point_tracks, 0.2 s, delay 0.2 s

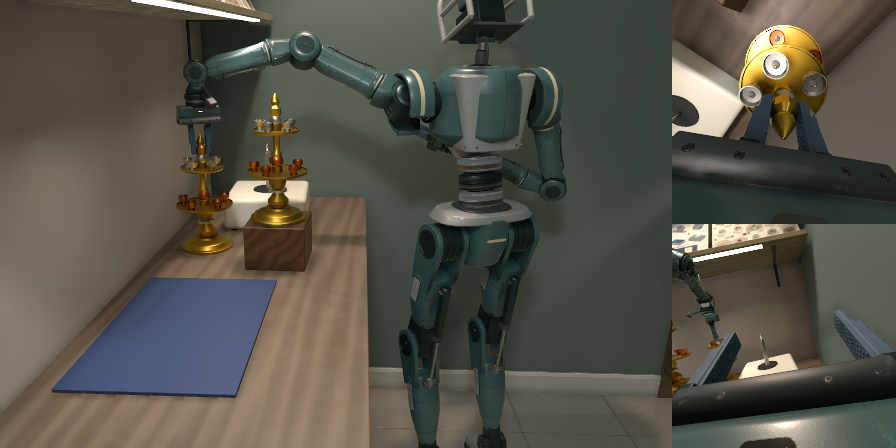R 249 -329 1878, -91 -41 4, 18 -31 93, 110. L -376 -207 1561, 0 95 31, -91 13 -39, 28. Base. Camera 577, 0 -95 -31
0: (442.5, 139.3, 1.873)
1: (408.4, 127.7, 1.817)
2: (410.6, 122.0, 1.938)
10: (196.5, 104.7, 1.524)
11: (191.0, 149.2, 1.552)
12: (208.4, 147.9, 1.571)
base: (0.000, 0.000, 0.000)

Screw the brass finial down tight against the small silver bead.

0: (442.5, 139.3, 1.873)
1: (408.4, 127.8, 1.817)
2: (410.6, 122.0, 1.938)
10: (196.9, 104.7, 1.524)
11: (194.9, 148.0, 1.569)
12: (205.4, 149.0, 1.554)
